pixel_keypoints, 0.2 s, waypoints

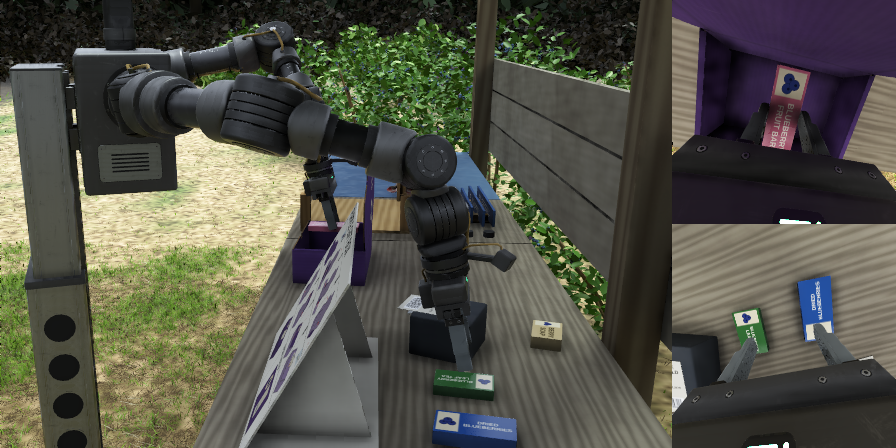R 190 186 1040, 23 95 21, -17 25 -95, 80. L -6 -6 1692, 25 94 24, -11 27 -96, 41. Base. Camera 562, 1 -96 -27

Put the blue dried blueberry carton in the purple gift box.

R609605463628699465627746462 L484424500495499502498490498 B500500500
